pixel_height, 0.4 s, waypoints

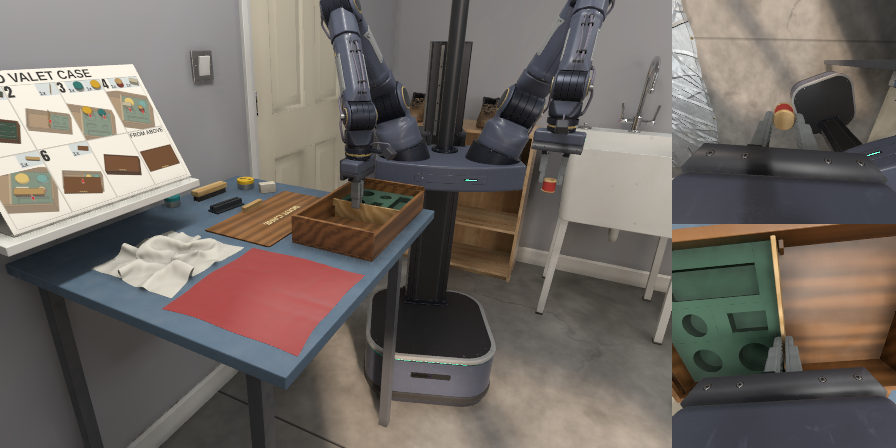R 59 395 1083, 0 100 0, -46 0 -89, 4. L 547 319 1067, 0 100 0, -85 0 53, 30. Base. Camera 451, 0 39 92, 100 -1 0

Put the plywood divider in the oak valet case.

R356200062500501500515 L549178133500500500470 B500500500
